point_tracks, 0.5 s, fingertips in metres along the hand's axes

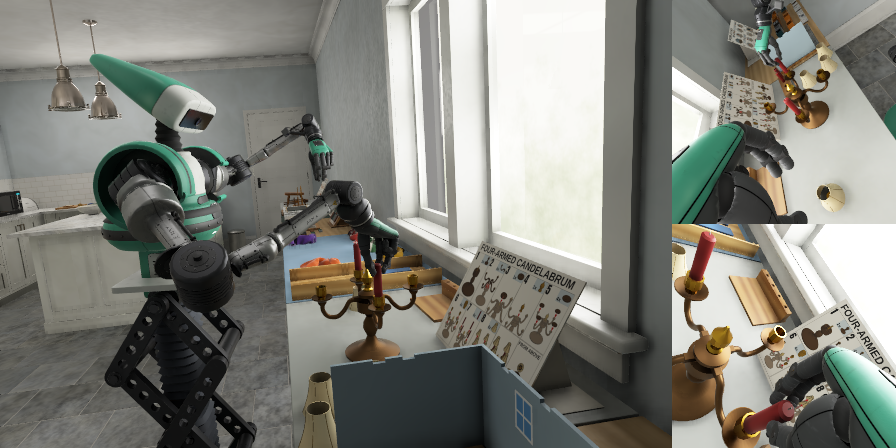R 96 105 1014, 10 98 17, 68 -19 70, 13, tips 15 33 124, 24 61 125, 6 61 125, -11 43 56, -22 42 51. L -62 -168 1545, 8 98 16, -31 -12 94, 41, tips 15 -19 124, 24 -75 126, 6 -75 125, -10 -40 66, -21 -39 60. Base. Camera 538, -8 -98 -16
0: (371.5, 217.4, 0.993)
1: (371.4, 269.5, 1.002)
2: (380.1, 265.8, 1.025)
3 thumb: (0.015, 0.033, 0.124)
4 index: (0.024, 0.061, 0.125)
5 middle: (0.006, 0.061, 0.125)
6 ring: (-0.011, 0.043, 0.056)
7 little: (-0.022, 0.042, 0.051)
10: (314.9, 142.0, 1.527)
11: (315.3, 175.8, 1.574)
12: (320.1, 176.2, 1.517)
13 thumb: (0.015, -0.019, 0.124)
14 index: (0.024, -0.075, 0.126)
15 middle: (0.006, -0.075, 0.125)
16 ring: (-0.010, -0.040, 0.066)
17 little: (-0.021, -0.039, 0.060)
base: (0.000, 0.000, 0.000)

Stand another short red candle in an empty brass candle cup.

0: (371.5, 217.4, 0.994)
1: (370.7, 269.9, 1.000)
2: (380.9, 265.5, 1.027)
3 thumb: (0.015, 0.030, 0.124)
4 index: (0.024, 0.064, 0.126)
5 middle: (0.006, 0.064, 0.125)
6 ring: (-0.010, 0.042, 0.056)
10: (314.9, 142.0, 1.527)
11: (315.3, 175.8, 1.575)
12: (320.1, 176.2, 1.517)
16 ring: (-0.010, -0.040, 0.065)
